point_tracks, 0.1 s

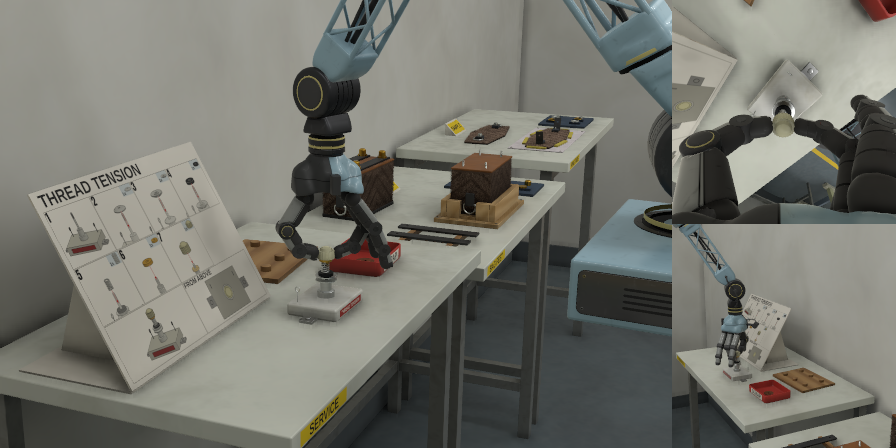R -16 54 1635, 0 96 27, 97 -6 25, 24, tips 0 -26 157, 30 95 176, 0 21 160, -30 95 176. Camera 578, 0 -96 -27
0: (325.6, 185.4, 1.603)
1: (312.7, 256.3, 1.630)
2: (338.1, 254.4, 1.641)
3: (0.000, -0.026, 0.157)
4: (0.030, 0.095, 0.176)
5: (0.000, 0.021, 0.160)
6: (-0.030, 0.095, 0.176)

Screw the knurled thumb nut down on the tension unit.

0: (325.0, 185.6, 1.603)
1: (311.8, 256.6, 1.630)
2: (337.8, 254.6, 1.641)
5: (0.000, 0.022, 0.160)
